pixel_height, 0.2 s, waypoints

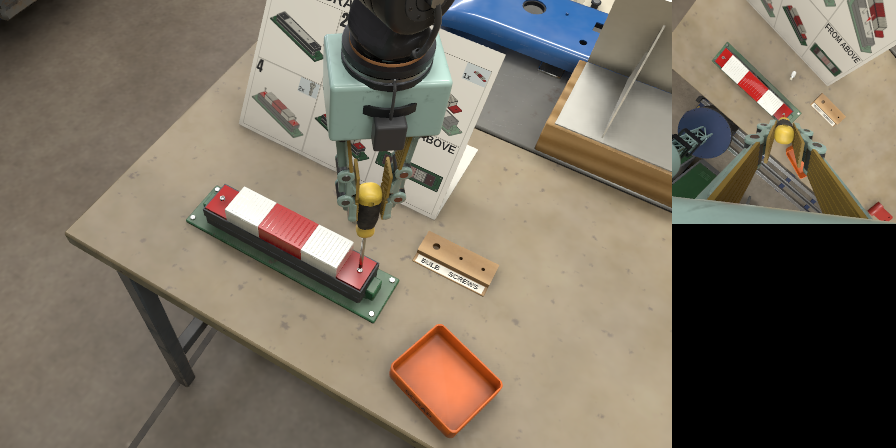R 62 646 466, 0 100 0, 100 0 9, 30. Camera 890, 2 83 55, 100 -3 0

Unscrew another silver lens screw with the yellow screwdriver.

R368199244500517500491
